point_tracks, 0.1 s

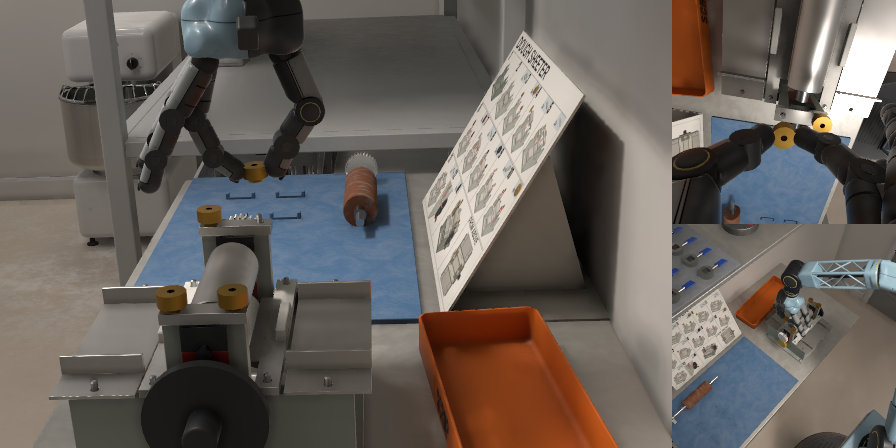R -81 -64 950, 5 93 35, -100 7 -6, 17, tips 0 -21 175, 30 100 175, 0 19 177, -30 106 171. Camera 503, -4 -94 -35
0: (243.1, 34.9, 0.907)
1: (271.5, 156.3, 0.951)
2: (234.1, 158.9, 0.949)
3: (0.000, -0.021, 0.175)
4: (0.030, 0.100, 0.175)
5: (0.000, 0.019, 0.177)
6: (-0.030, 0.106, 0.171)

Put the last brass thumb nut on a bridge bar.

0: (243.6, 40.4, 0.909)
1: (264.3, 161.9, 0.952)
2: (242.2, 163.4, 0.951)
3: (0.000, -0.004, 0.168)
4: (0.030, 0.099, 0.175)
5: (0.000, -0.008, 0.165)
6: (-0.030, 0.107, 0.171)
